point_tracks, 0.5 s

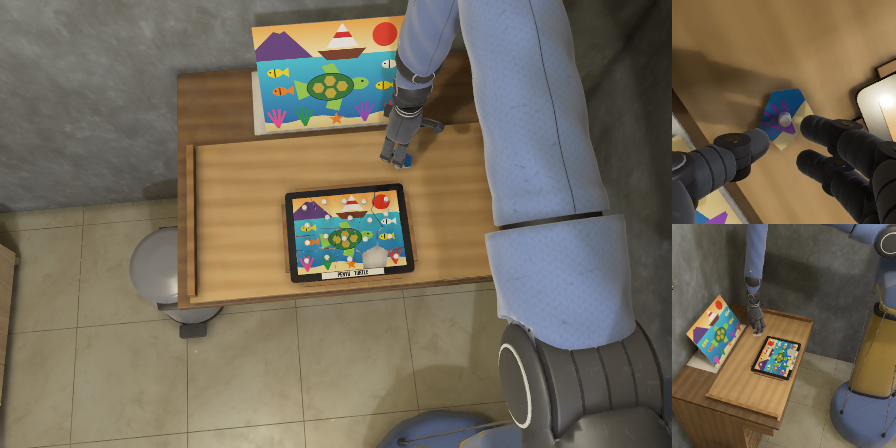R 152 -184 1437, 0 35 94, -42 85 -32, 23, tips 0 -23 176, 15 22 178, -15 22 178. Base. Camera 1348, 0 -35 -94
0: (403.9, 120.9, 1.324)
1: (401.8, 139.3, 1.444)
2: (395.0, 153.7, 1.430)
3: (0.000, -0.023, 0.176)
4: (0.015, 0.022, 0.178)
5: (-0.015, 0.022, 0.178)
base: (0.000, 0.000, 0.000)

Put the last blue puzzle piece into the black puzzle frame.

0: (404.4, 127.1, 1.347)
1: (401.1, 147.4, 1.464)
2: (396.9, 156.2, 1.455)
3: (0.000, -0.016, 0.176)
4: (0.015, 0.013, 0.178)
5: (-0.015, 0.012, 0.178)
